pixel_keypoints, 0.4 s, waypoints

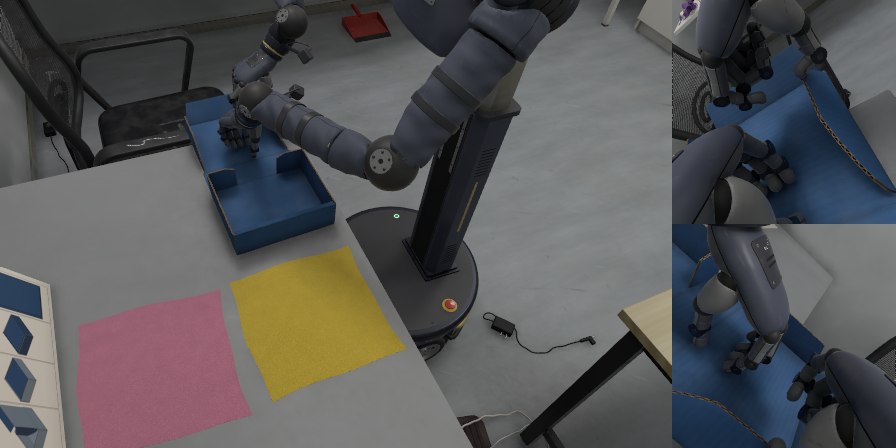R -206 -283 1232, -14 67 73, -84 32 -45, 22, tips 17 21 107, 17 72 108, 6 44 75, -10 40 66, -21 39 60. L -205 -182 1192, -3 66 75, 56 63 -54, 28, tips 15 -25 125, 21 -68 126, 4 -69 125, -13 -69 121, -28 -70 109. Base. Camera 1633, 6 -64 -77

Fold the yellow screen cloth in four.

R411251488418316488404321492t499500500i500500500m500500501r500500500l500500500 L408328508419401504408382508t500500500i500492501m500501500r500500500l500500500 B500500500
